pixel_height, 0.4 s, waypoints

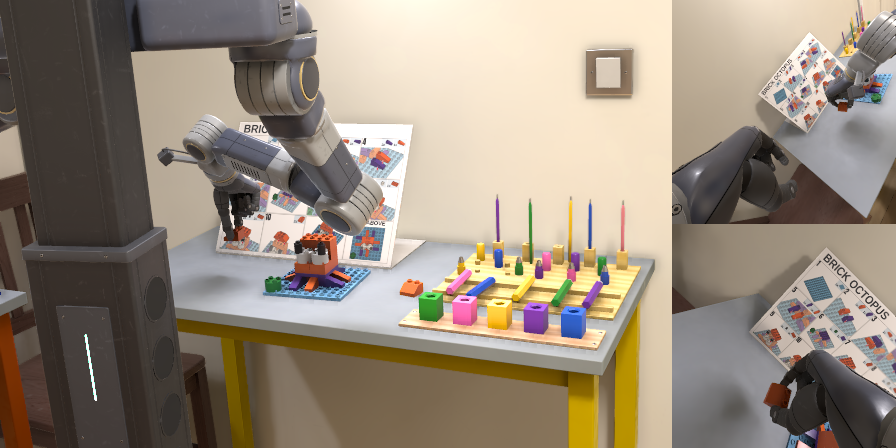R -238 499 1761, 0 100 0, 28 0 96, 15, tips 15 26 125, 16 67 126, 7 45 63, -10 42 56, -22 41 51. L -516 289 1796, 1 100 0, -78 1 -63, 12, tips 15 -28 124, 16 -67 126, 6 -43 74, -10 -40 66, -21 -39 59. Base. Camera 600, -2 27 96, 100 7 0

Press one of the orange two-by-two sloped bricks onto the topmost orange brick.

R286215132500510500485t502518495i502482495m500500500r500500500l501500500 L084131312500500500501t500500500i500500500m500500500l500500500 B500500500
